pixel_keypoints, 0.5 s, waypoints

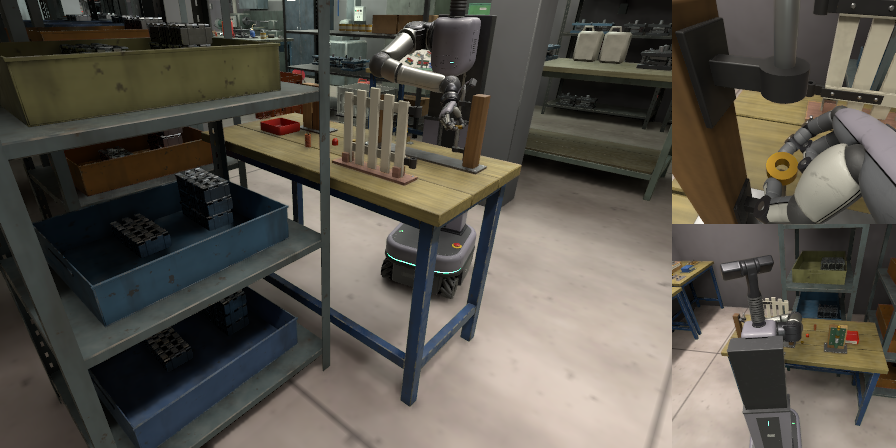R 414 -315 1372, 44 88 -17, -80 30 -52, 11, tips 12 20 91, 15 51 92, 6 37 54, -9 36 48. Base. Camera 1273, 1 -89 -46

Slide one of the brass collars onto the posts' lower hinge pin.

R604324506622367504619368508t502502499i501495498m500500501r500500500 B500500500
